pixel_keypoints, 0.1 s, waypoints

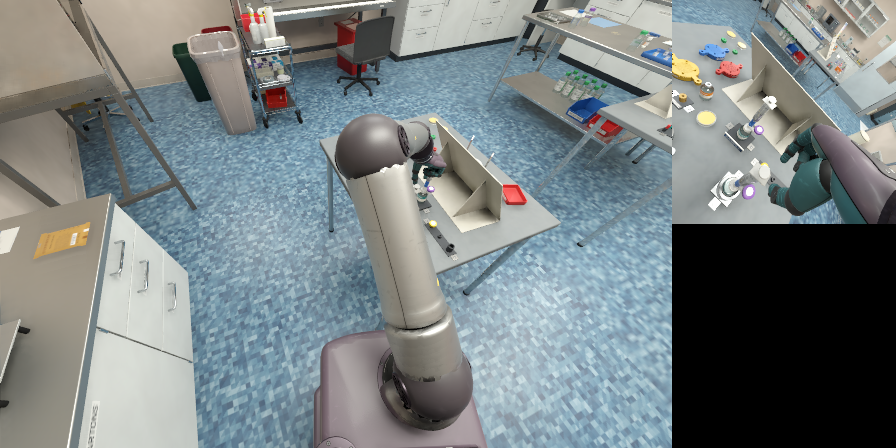R 284 -153 860, 0 60 80, 84 -43 33, 18, tips 15 23 124, 15 70 125, 7 43 74, -10 40 66, -21 39 60. Base. Camera 1748, 0 -59 -80

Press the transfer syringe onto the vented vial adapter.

R597383457582432463588427460t500500500i500500500m500500500r500500500l500500500 B500500500
